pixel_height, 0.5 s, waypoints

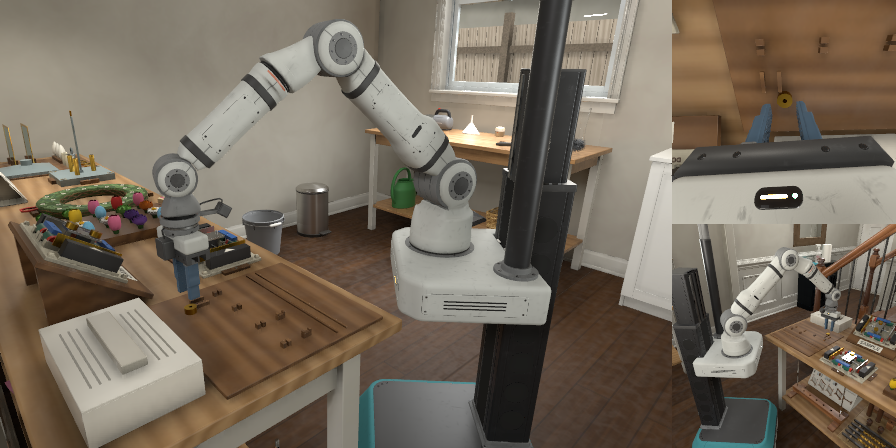R -283 409 781, 0 100 0, 71 0 -70, 32. Base. Camera 459, 0 33 94, 100 0 0

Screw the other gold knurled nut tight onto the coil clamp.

R189303019499498500500 B500500500
